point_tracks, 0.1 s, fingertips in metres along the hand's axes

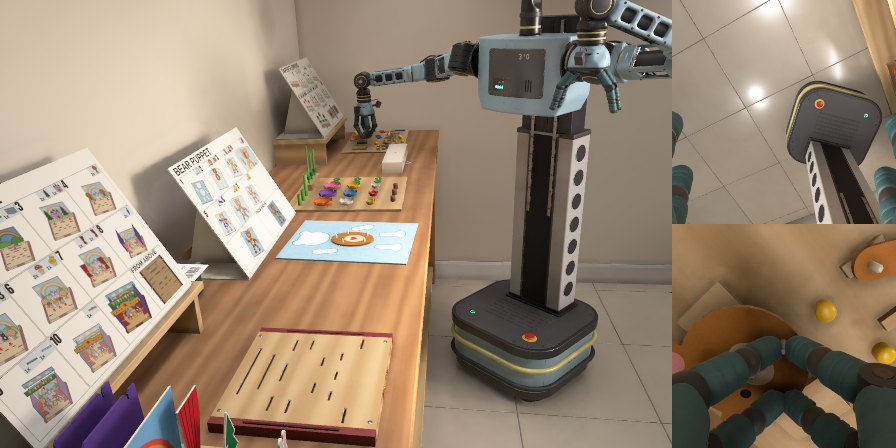R 126 -380 2332, 7 93 36, 64 23 -73, 0, tips 19 -8 131, 19 8 131, -19 5 130, -19 -6 130. L 583 -279 1293, 6 93 36, -78 -17 60, 112, tips 19 66 131, 19 -66 131, -19 -66 131, -19 66 131. Base. Camera 1343, -7 -93 -37
0: (363.3, 104.3, 2.289)
1: (363.1, 132.7, 2.340)
2: (366.4, 133.3, 2.325)
3 thumb: (0.019, -0.008, 0.131)
4 index: (0.019, 0.008, 0.131)
5 middle: (-0.019, 0.005, 0.130)
6 ring: (-0.019, -0.006, 0.130)
10: (589.1, 50.3, 1.250)
11: (555.2, 102.5, 1.333)
12: (614.5, 105.1, 1.254)
13 thumb: (0.019, 0.066, 0.131)
14 index: (0.019, -0.066, 0.131)
15 middle: (-0.019, -0.066, 0.131)
16 ring: (-0.019, 0.066, 0.131)
base: (0.000, 0.000, 0.000)

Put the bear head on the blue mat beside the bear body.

0: (363.3, 104.0, 2.285)
1: (363.1, 132.4, 2.336)
2: (366.3, 133.0, 2.321)
3 thumb: (0.019, -0.002, 0.128)
4 index: (0.019, -0.002, 0.126)
5 middle: (-0.019, -0.002, 0.127)
6 ring: (-0.019, 0.002, 0.126)
10: (589.7, 51.4, 1.247)
11: (555.7, 103.7, 1.329)
12: (615.2, 106.4, 1.251)
base: (0.030, 0.027, -0.001)
